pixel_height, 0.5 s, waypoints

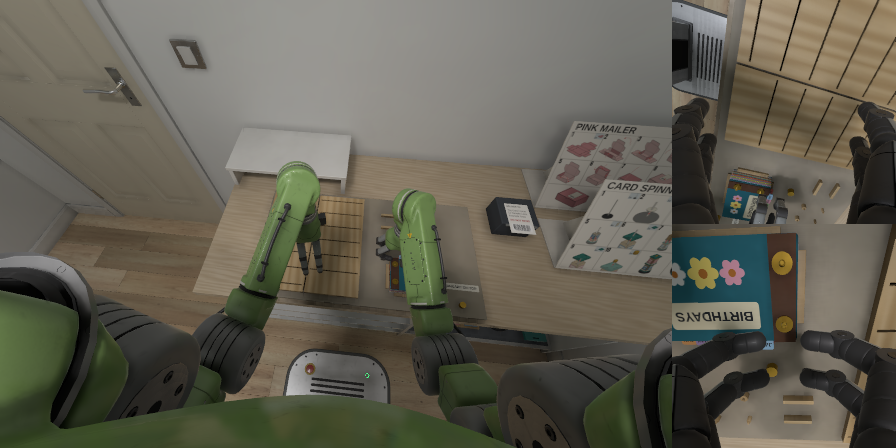R 184 735 333, 5 100 1, -99 4 11, 26, tips 18 -21 131, 18 21 131, -18 21 130, -18 -21 131. L -72 646 324, 0 100 0, -16 0 99, 126, tips 18 74 147, 18 -75 147, -18 -74 147, -18 74 147. Base. Camera 813, 0 86 52, 100 0 0

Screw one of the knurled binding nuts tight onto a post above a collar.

R396253083500500500499t500500500i500499500m500500500r500500500 L309243167500500500500t500500500i500500500m500500500r500500500 B500501500
